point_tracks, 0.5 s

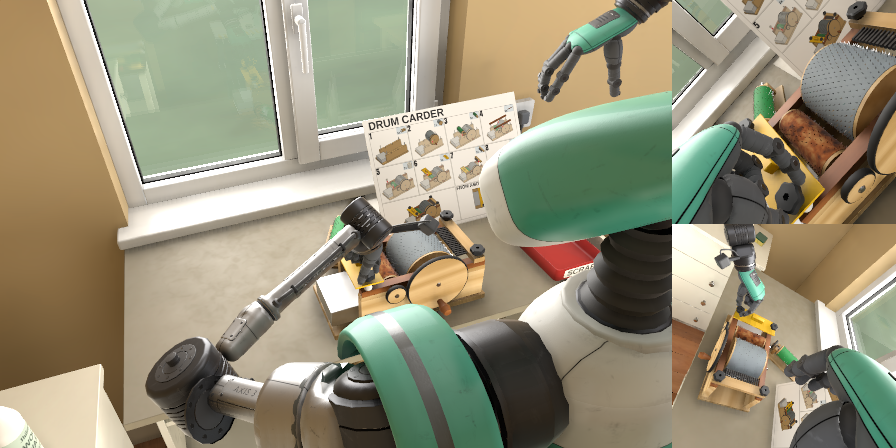R 431 -231 907, 4 81 59, -100 6 0, 96, tips 15 -12 123, 21 106 124, 4 106 125, -13 107 122, -28 104 102. L 62 93 982, 4 80 59, 6 59 -81, 2, tips -1 -35 124, 30 -59 124, 7 -45 71, -10 -40 64, -21 -39 58. Base. Camera 1655, -5 -80 -59
0: (598.1, 20.1, 0.837)
1: (613.6, 89.4, 0.907)
2: (547.7, 93.0, 0.907)
3: (0.015, -0.012, 0.123)
4: (0.021, 0.106, 0.124)
5: (0.004, 0.106, 0.125)
6: (-0.013, 0.107, 0.122)
7: (-0.028, 0.104, 0.102)
10: (367.6, 220.7, 0.911)
11: (368.4, 275.7, 0.973)
12: (367.1, 267.9, 0.991)
13: (-0.001, -0.035, 0.124)
14: (0.030, -0.059, 0.124)
15: (0.007, -0.045, 0.071)
16: (-0.010, -0.040, 0.064)
17: (-0.021, -0.039, 0.058)
base: (0.000, 0.000, 0.000)

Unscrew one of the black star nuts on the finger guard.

0: (598.1, 20.1, 0.837)
1: (613.6, 89.4, 0.908)
2: (547.7, 93.0, 0.907)
10: (367.8, 220.6, 0.911)
11: (368.6, 275.1, 0.974)
12: (367.4, 268.1, 0.990)
13: (0.011, -0.038, 0.124)
14: (0.022, -0.057, 0.123)
